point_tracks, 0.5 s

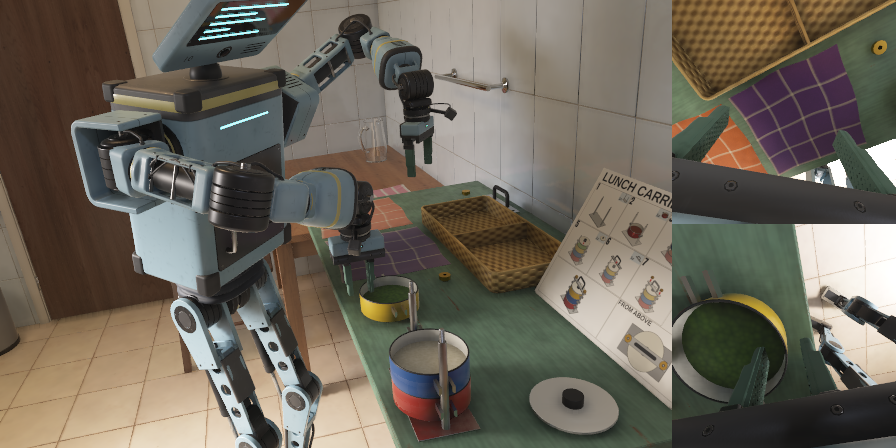R 53 138 1177, 10 93 35, -98 16 -14, 34. L 221 -153 1418, 11 93 36, -48 37 -79, 110. Base. Camera 1482, -11 -93 -36
0: (354.6, 235.8, 1.134)
1: (371.5, 284.3, 1.180)
2: (347.4, 288.7, 1.173)
10: (416.6, 119.2, 1.375)
11: (409.9, 171.9, 1.367)
12: (427.7, 158.0, 1.470)
base: (0.000, 0.000, 0.000)

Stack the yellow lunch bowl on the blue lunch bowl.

0: (355.6, 246.0, 1.143)
1: (372.5, 293.7, 1.189)
2: (348.5, 298.2, 1.181)
10: (416.5, 119.2, 1.375)
11: (409.8, 171.8, 1.367)
12: (427.7, 157.9, 1.470)
